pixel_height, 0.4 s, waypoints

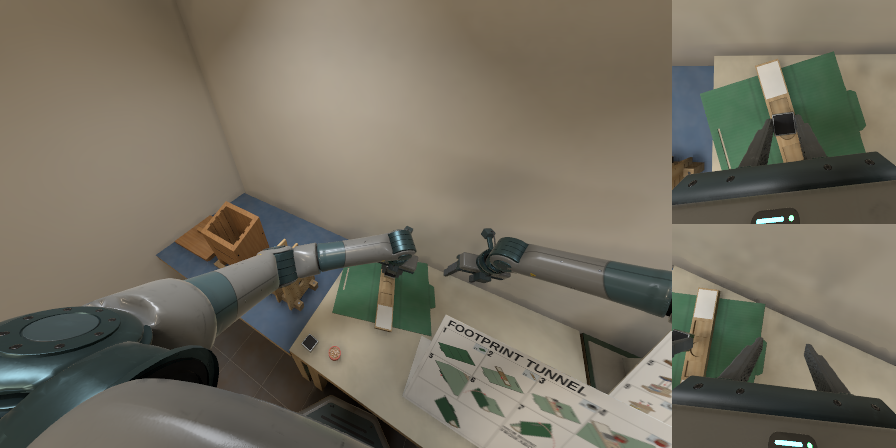R 433 694 420, 2 94 34, 97 7 -24, 76. L 205 731 459, 11 96 27, 93 0 -38, 40. Base. Camera 811, 0 72 70, 100 0 0

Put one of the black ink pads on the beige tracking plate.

R458275117 L389268050501483499461 B500500500
